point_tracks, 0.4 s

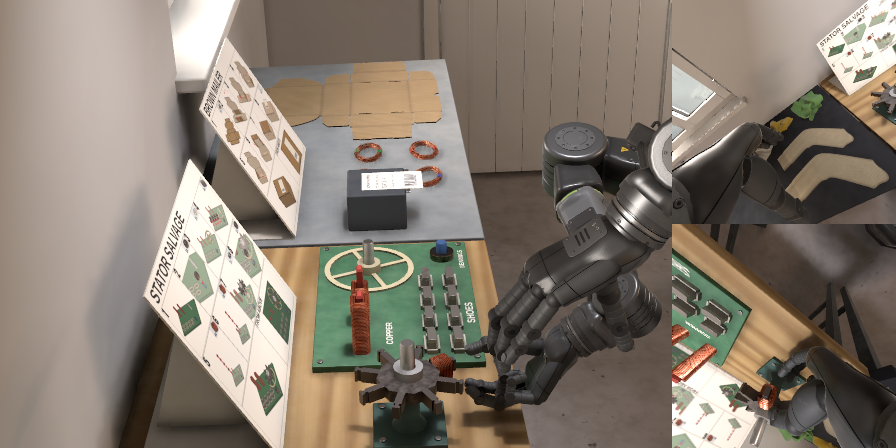R 190 197 1483, -100 3 5, 5 89 45, 45, tips 15 17 124, 24 77 125, 6 76 125, -10 40 66, -21 39 59. L 214 113 1028, 6 89 45, 100 -6 -1, 96, tips 15 12 123, 21 -106 124, 4 -106 125, -13 -107 122, -28 -104 102. Base. Camera 939, -5 -89 -45
0: (562.9, 365.1, 1.476)
1: (474.2, 347.6, 1.468)
2: (474.0, 386.8, 1.497)
3: (0.015, 0.017, 0.124)
4: (0.024, 0.077, 0.125)
5: (0.006, 0.076, 0.125)
6: (-0.010, 0.040, 0.066)
7: (-0.021, 0.039, 0.059)
10: (566.4, 230.2, 0.973)
11: (623.1, 339.2, 1.027)
12: (500.2, 346.2, 1.029)
13: (0.015, 0.012, 0.123)
14: (0.021, -0.106, 0.124)
15: (0.004, -0.106, 0.125)
16: (-0.013, -0.107, 0.122)
17: (-0.028, -0.104, 0.102)
base: (0.000, 0.000, 0.000)

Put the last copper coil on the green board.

0: (555.6, 364.8, 1.479)
1: (467.0, 348.0, 1.470)
2: (467.1, 387.0, 1.499)
10: (566.2, 230.4, 0.974)
11: (622.9, 339.3, 1.027)
12: (500.0, 346.4, 1.029)
